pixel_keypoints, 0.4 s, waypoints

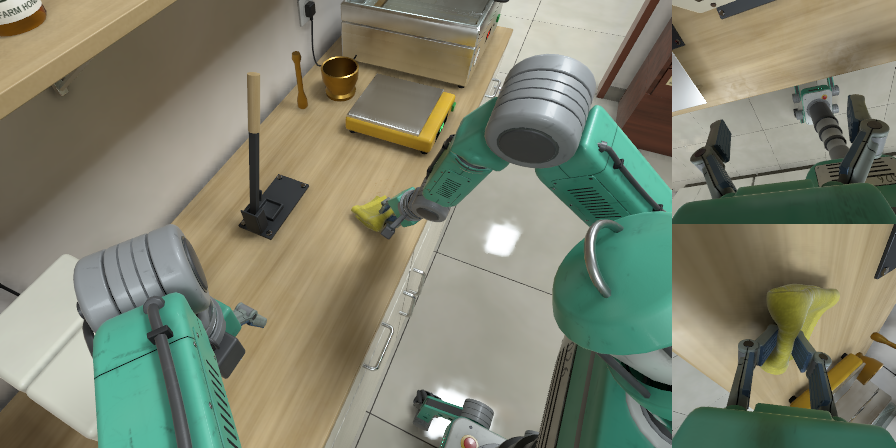R 127 -24 1001, -32 12 94, -52 -85 -7, 12. L -133 174 476, 5 60 80, 48 -72 50, 116. Base. Camera 828, -4 -60 -80

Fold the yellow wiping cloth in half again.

R574472494556498495544470494 L355660500 B500500500
